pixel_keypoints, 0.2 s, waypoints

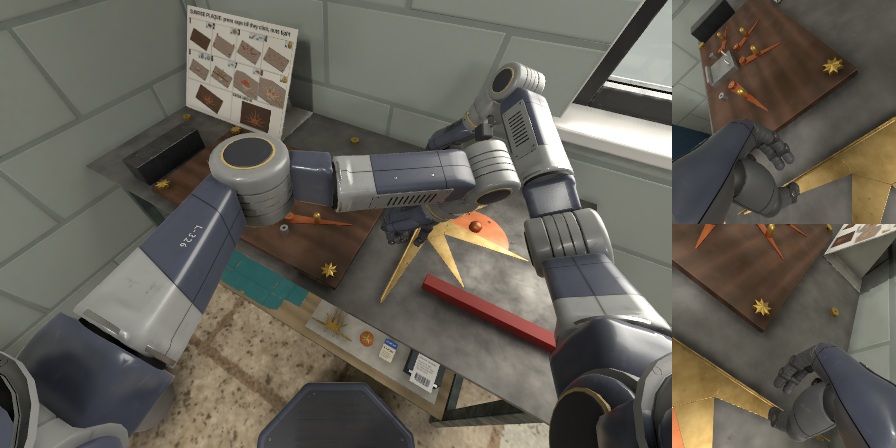R 270 -133 702, 20 67 72, -85 -25 47, 22, tips 15 28 124, 24 65 125, 7 65 126, -10 40 66, -22 39 60. L 152 30 577, 20 66 72, 84 26 -47, 22, tips 15 -28 124, 24 -65 125, 6 -65 125, -10 -40 66, -21 -40 59. Base. Head 0 53. Camera 540, 0 -60 -80

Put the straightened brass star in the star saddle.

R607355499614423497594418502t500499500i500500500m500499500r500500500l500500500 L538431532545501533534493524t502487497i499507498m500506498r500500498l499500499 B500500500
